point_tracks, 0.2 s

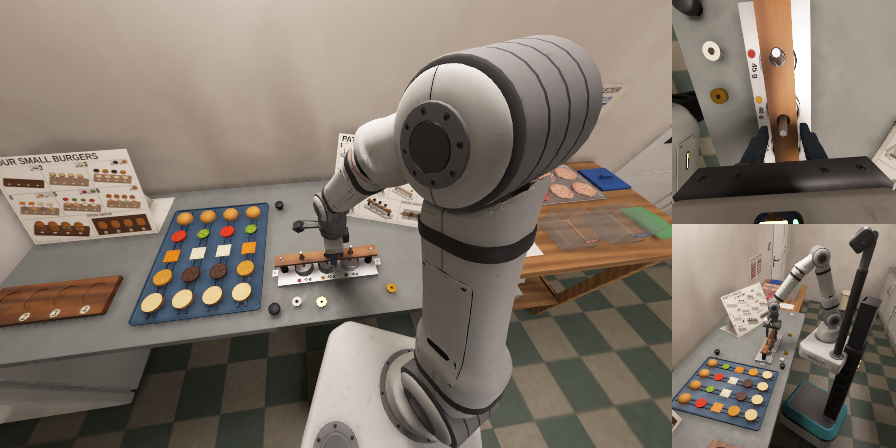R -10 93 691, 0 62 78, -13 -78 61, 44. Base. Head 15 52. Camera 684, 0 -62 -78
0: (331.1, 229.8, 0.597)
1: (332.9, 262.2, 0.671)
2: (330.4, 244.3, 0.710)
base: (0.000, 0.000, 0.000)
head: (0.253, 0.899)

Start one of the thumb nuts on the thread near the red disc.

0: (331.5, 228.5, 0.592)
1: (333.4, 262.1, 0.665)
2: (330.6, 242.5, 0.708)
